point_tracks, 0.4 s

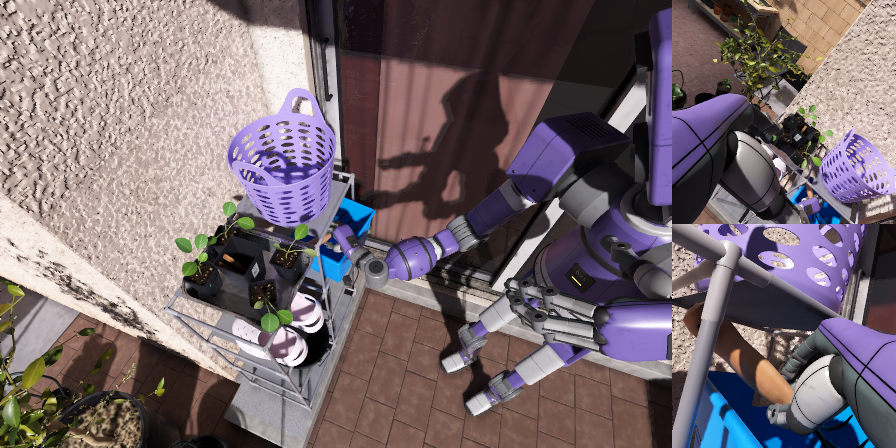R -35 43 1111, -61 0 79, -20 -97 -15, 17, tips 15 31 124, 21 62 125, 4 64 125, -13 62 121. L 250 48 377, -20 -39 90, 90 -43 1, 96, tips 15 12 123, 21 -106 124, 4 -106 125, -13 -107 122. Camera 1826, -5 -59 -80
0: (347.9, 237.6, 1.016)
1: (325.4, 241.7, 1.114)
2: (323.0, 230.8, 1.109)
3: (0.015, 0.031, 0.124)
4: (0.021, 0.062, 0.125)
5: (0.004, 0.064, 0.125)
6: (-0.013, 0.062, 0.121)
10: (685.3, 343.2, 0.269)
11: (610.2, 243.5, 0.378)
12: (515.9, 289.3, 0.376)
13: (0.015, 0.012, 0.123)
14: (0.021, -0.106, 0.124)
15: (0.004, -0.106, 0.125)
16: (-0.013, -0.107, 0.122)

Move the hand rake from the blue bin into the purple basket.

0: (349.5, 243.7, 1.007)
1: (327.8, 237.0, 1.107)
2: (326.0, 231.0, 1.098)
3: (0.017, 0.048, 0.119)
4: (0.020, 0.052, 0.122)
5: (0.004, 0.060, 0.123)
6: (-0.012, 0.059, 0.121)
10: (685.8, 343.1, 0.269)
11: (610.6, 243.4, 0.378)
12: (516.2, 289.2, 0.376)
